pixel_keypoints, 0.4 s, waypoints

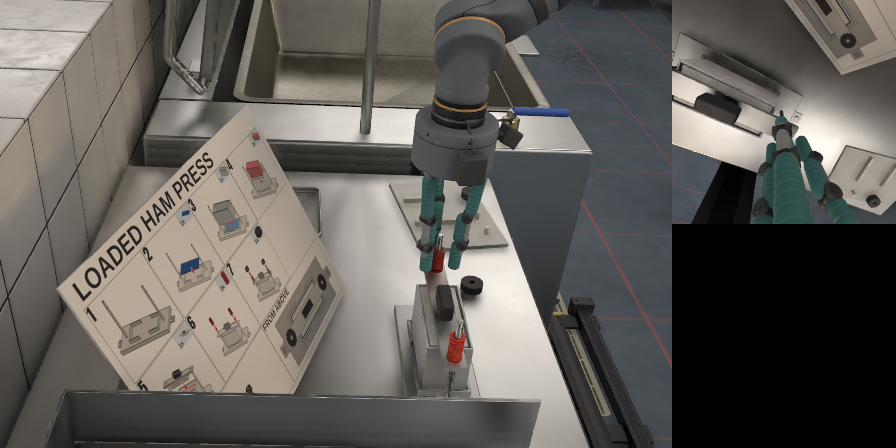R 135 41 1039, -5 85 53, -95 -21 24, 30. Base. Camera 706, 5 -84 -54

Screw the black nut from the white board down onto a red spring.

R616360475623491477586479477 B500500500
